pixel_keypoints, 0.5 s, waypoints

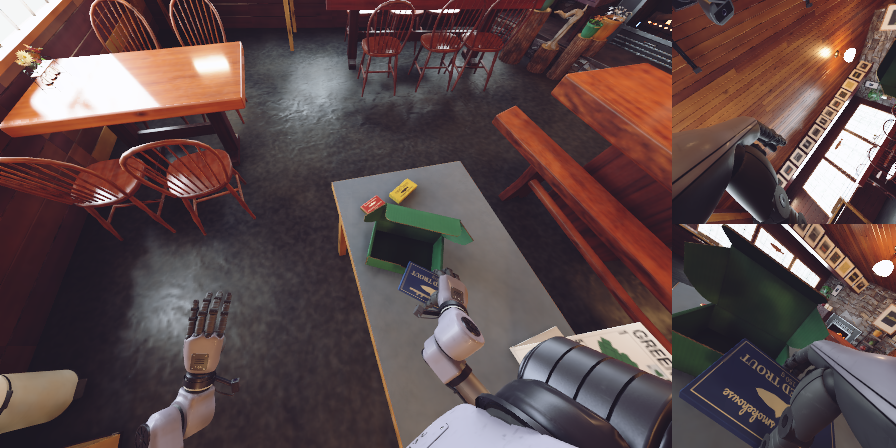R 303 201 697, 2 29 96, 45 -86 25, 95, tips 16 -11 123, 25 99 126, 5 99 125, -15 99 122, -38 94 107. L -288 216 577, -7 -69 72, -31 70 65, 96, tips 15 12 123, 26 -104 125, 5 -106 125, -16 -106 122, -39 -101 104. Base. Head -32 61. Camera 1621, 0 -49 -87

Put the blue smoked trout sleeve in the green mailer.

R584522602570552597578510579t501541503i500477502m500487500r498493501l500501499 L371701499387637499386606499t500500501i500498498m500500500r500500500l500498500 B500500500
